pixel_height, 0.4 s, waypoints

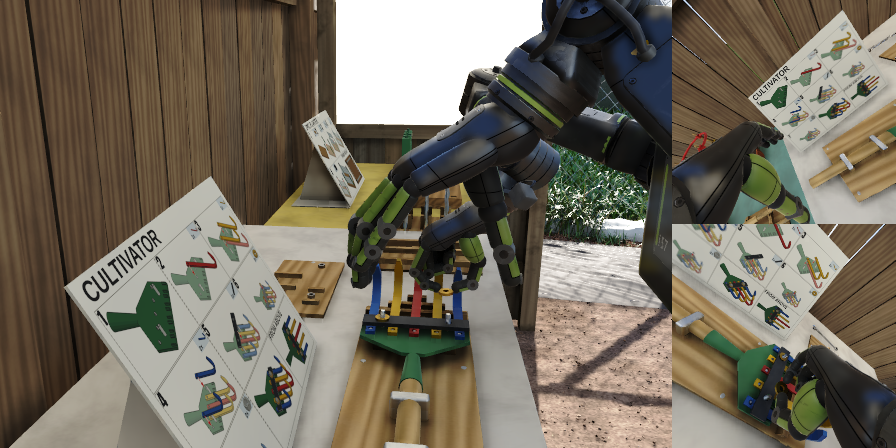R 157 354 840, 0 100 0, -99 0 15, 7, tips 17 31 107, 18 61 108, 6 45 63, -10 43 56, -22 42 51. L 82 179 478, 0 100 0, 99 0 -16, 96, tips 15 12 123, 21 -106 124, 4 -106 125, -13 -107 122, -28 -104 102. Base. Camera 451, 0 28 96, 100 1 0

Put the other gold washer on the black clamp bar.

R446308073500500500497t499501498i501496498m500499503r500499503l501499502 L436266272500500500500 B500500500
